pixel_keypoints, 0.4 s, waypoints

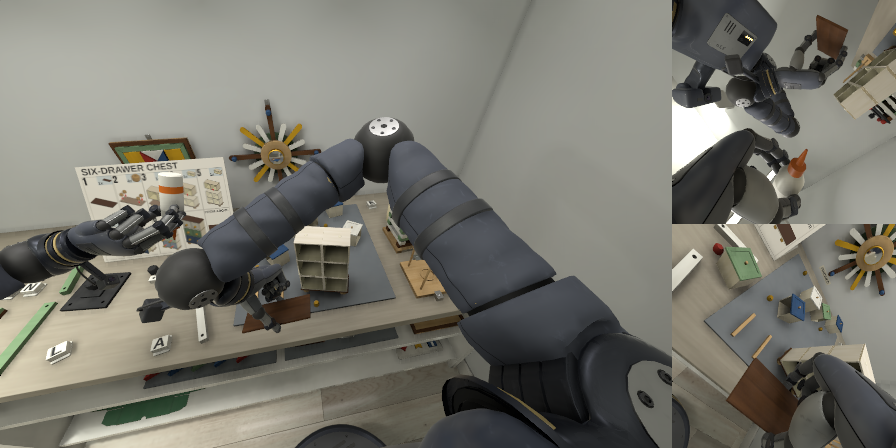R -120 176 460, 42 78 47, -12 -46 88, 38, tips 15 9 124, 15 78 125, 6 45 63, -10 43 56, -22 42 50. L -311 -25 420, 58 -68 45, -78 -32 53, 29, tips 15 -24 124, 23 -68 125, 6 -69 125, -10 -43 56, -22 -42 51. Base. Head -26 42. Camera 582, 0 -75 -66

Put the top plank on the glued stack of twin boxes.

R424530426460613428462590409t501518498i502482497m500500500r500500500l501499501 L268549499331475490339482509t501479494i500511497m499510497r500500500l501500501 B500500500
